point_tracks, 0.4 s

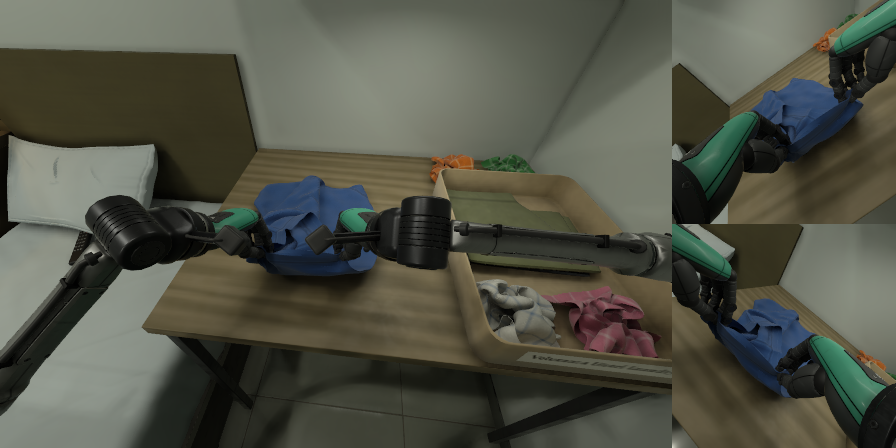R 14 57 470, -20 65 73, -22 -76 61, 0, tips 15 49 122, 23 57 126, 4 58 126, -12 50 121, -28 52 109. L -133 58 470, 20 65 73, -24 75 -61, 0, tips 13 -54 119, 23 -56 126, 2 -55 125, -13 -49 122, -28 -51 109. Base. Head 0 35. Camera 1275, 0 -72 -70
0: (360.8, 208.9, 0.382)
1: (344.3, 259.7, 0.464)
2: (341.6, 250.4, 0.477)
3: (0.015, 0.049, 0.122)
4: (0.023, 0.057, 0.126)
5: (0.004, 0.058, 0.126)
6: (-0.012, 0.050, 0.121)
7: (-0.028, 0.052, 0.109)
10: (227.6, 208.8, 0.383)
11: (258.7, 259.8, 0.464)
12: (263.3, 250.5, 0.476)
13: (0.013, -0.054, 0.119)
14: (0.023, -0.056, 0.126)
15: (0.002, -0.055, 0.125)
16: (-0.013, -0.049, 0.122)
17: (-0.028, -0.051, 0.109)
base: (0.000, 0.000, 0.000)
head: (0.001, 0.618)

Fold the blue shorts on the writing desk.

0: (358.2, 249.2, 0.392)
1: (344.0, 296.6, 0.467)
2: (341.3, 286.9, 0.481)
3: (0.017, 0.061, 0.117)
4: (0.020, 0.044, 0.121)
5: (0.005, 0.050, 0.122)
10: (231.2, 249.0, 0.391)
11: (258.6, 296.6, 0.466)
12: (263.4, 286.9, 0.480)
13: (0.020, -0.075, 0.106)
14: (0.019, -0.035, 0.116)
15: (0.005, -0.046, 0.120)
16: (-0.013, -0.050, 0.122)
